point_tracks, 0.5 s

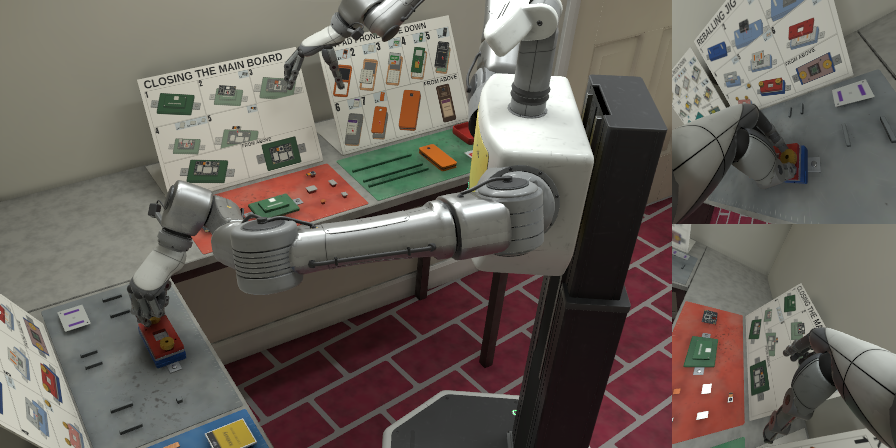R -49 -337 1946, -1 82 58, -100 -6 7, 104, tips 9 -10 133, 25 112 135, 7 113 135, -11 113 131. L -352 176 1554, -1 82 58, 54 -48 69, 9, tips 16 -33 134, 16 -68 135, 7 -48 68, -11 -46 61. Base. Camera 1096, 1 -81 -58
0: (314.3, 36.2, 1.877)
1: (340.1, 84.7, 1.942)
2: (289.1, 82.2, 1.951)
3: (0.009, -0.010, 0.133)
4: (0.025, 0.112, 0.135)
5: (0.007, 0.113, 0.135)
6: (-0.011, 0.113, 0.131)
10: (144.8, 265.3, 1.485)
11: (157.8, 310.1, 1.564)
12: (147.3, 318.5, 1.544)
13: (0.016, -0.033, 0.134)
14: (0.016, -0.068, 0.135)
15: (0.007, -0.048, 0.068)
16: (-0.011, -0.046, 0.061)
base: (0.000, 0.000, 0.000)

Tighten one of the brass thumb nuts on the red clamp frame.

0: (314.1, 36.4, 1.877)
1: (339.9, 84.8, 1.942)
2: (289.0, 82.4, 1.951)
10: (144.3, 265.1, 1.485)
11: (157.0, 312.2, 1.559)
12: (147.1, 315.7, 1.550)
13: (0.019, -0.064, 0.122)
14: (0.022, -0.039, 0.122)
16: (-0.011, -0.045, 0.061)
